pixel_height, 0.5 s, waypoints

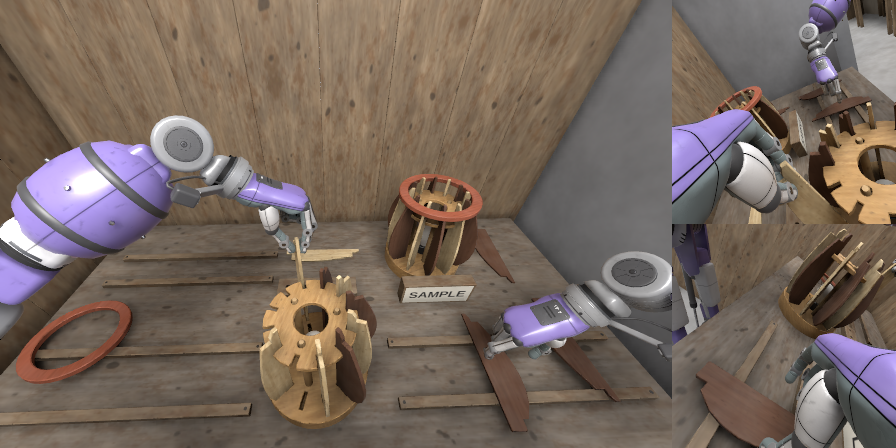R 324 486 205, 0 100 0, -100 0 -1, 45, tips 15 6 121, 15 88 122, 6 44 74, -10 40 66. L -69 315 318, 14 99 -10, -95 11 -28, 1, tips 15 -37 124, 23 -54 125, 6 -53 125, -10 -43 55. Base. Camera 558, 0 64 77, 100 0 0

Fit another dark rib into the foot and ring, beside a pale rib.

R501362033500499499499t500500500m500500500r500500500 L297253232500504498499t500487495i499506498m500507497r500500500 B500500500
